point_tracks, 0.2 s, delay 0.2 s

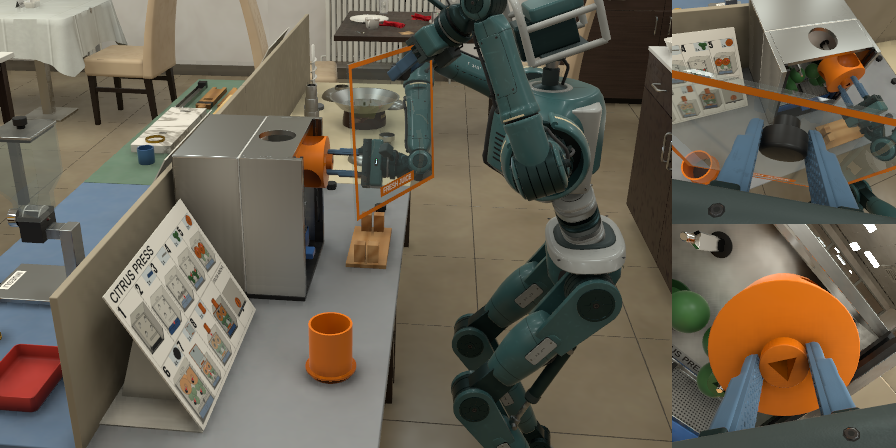R -9 -147 1929, -99 -5 12, 6 -99 9, 37. L 120 -280 1481, -59 43 68, 60 -33 73, 35. Base. Camera 1685, -1 -91 -41
0: (381.6, 163.2, 1.915)
1: (330.6, 173.2, 1.927)
2: (332.0, 149.4, 1.932)
10: (446.1, 31.3, 1.399)
11: (408.9, 67.0, 1.501)
12: (392.6, 72.8, 1.461)
base: (0.000, 0.000, 0.000)

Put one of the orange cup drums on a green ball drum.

0: (360.2, 162.1, 1.921)
1: (309.9, 163.8, 1.934)
2: (310.5, 155.5, 1.936)
10: (446.7, 30.6, 1.399)
11: (404.3, 67.9, 1.488)
12: (398.3, 70.0, 1.474)
